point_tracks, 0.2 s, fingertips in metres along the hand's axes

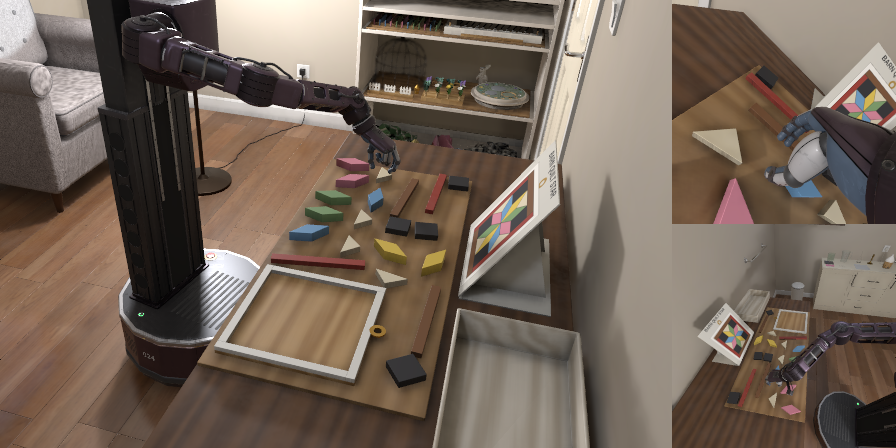R 124 -155 1637, -4 84 54, 94 20 -26, 37, tips 13 14 104, 19 65 105, 5 64 105, -8 34 56, -18 33 50. Base. Camera 824, 3 -84 -54
0: (384.4, 124.7, 1.572)
1: (370.7, 164.0, 1.644)
2: (391.1, 167.8, 1.629)
3 thumb: (0.013, 0.014, 0.104)
4 index: (0.019, 0.065, 0.105)
5 middle: (0.005, 0.064, 0.105)
6 ring: (-0.008, 0.034, 0.056)
7 little: (-0.018, 0.033, 0.050)
base: (0.000, 0.000, 0.000)

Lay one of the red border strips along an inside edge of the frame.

0: (383.7, 127.4, 1.576)
1: (370.2, 166.5, 1.648)
2: (390.7, 170.3, 1.633)
6 ring: (-0.009, 0.034, 0.056)
7 little: (-0.018, 0.033, 0.051)
